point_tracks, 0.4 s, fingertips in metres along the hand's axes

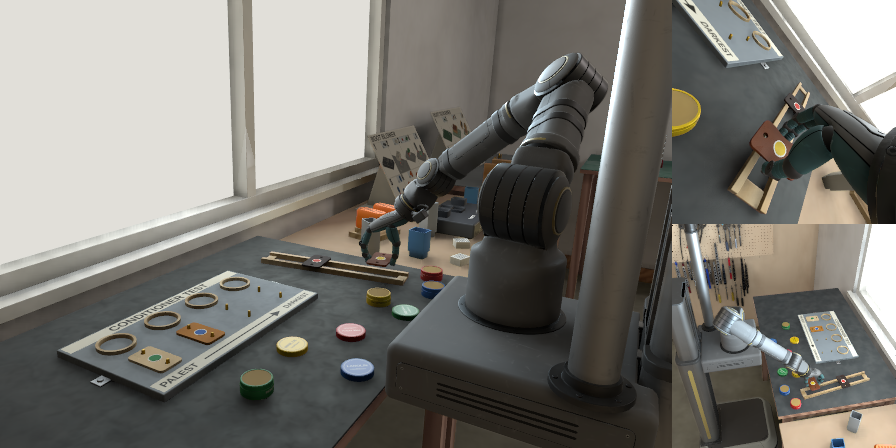R 96 75 1182, -3 96 28, -93 -13 35, 41, tips 13 11 105, 18 65 105, 4 66 106. Base. Camera 453, 2 -96 -28
0: (381.8, 204.2, 1.149)
1: (392.6, 259.8, 1.172)
2: (365.6, 255.6, 1.193)
3 thumb: (0.013, 0.011, 0.105)
4 index: (0.018, 0.065, 0.105)
5 middle: (0.004, 0.066, 0.106)
base: (0.000, 0.000, 0.000)

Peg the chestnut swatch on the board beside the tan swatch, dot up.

0: (353.5, 204.2, 1.101)
1: (365.7, 260.5, 1.134)
2: (337.2, 259.2, 1.136)
3 thumb: (0.013, 0.012, 0.105)
5 middle: (0.004, 0.065, 0.106)
